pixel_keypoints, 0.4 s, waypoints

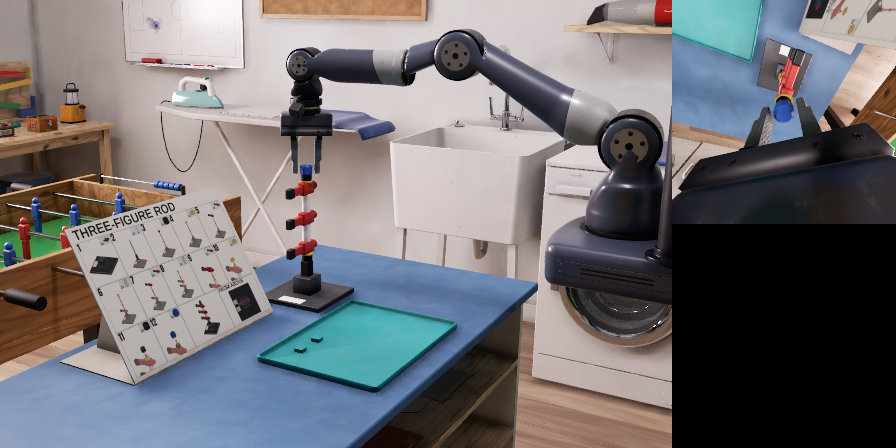R -66 -124 1867, -1 97 26, -100 1 -8, 37. Base. Camera 1407, 0 -97 -26

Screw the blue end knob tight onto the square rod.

R469333500477411511462417489 B500500500
